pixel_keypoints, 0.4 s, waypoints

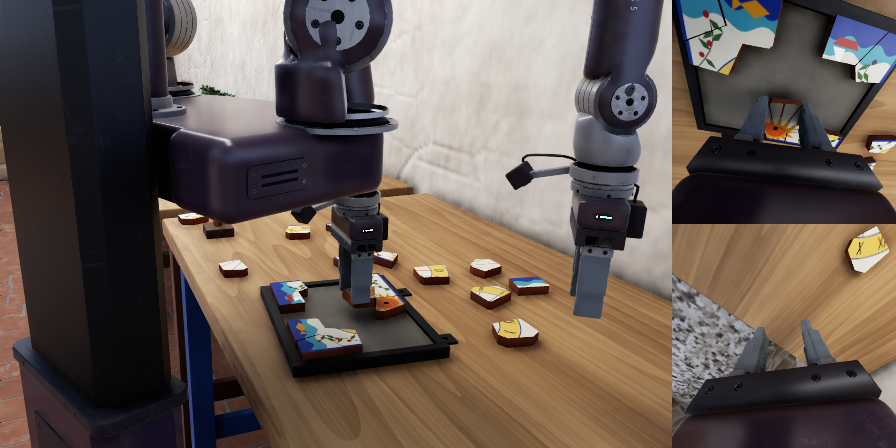R 286 83 728, -2 96 29, 28 -27 92, 48. L 28 98 971, -2 96 29, -31 -28 91, 44. Base. Camera 431, 1 -96 -29

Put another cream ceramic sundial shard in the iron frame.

R761456499750624500745590499 L519492503512594497523613509 B500500500
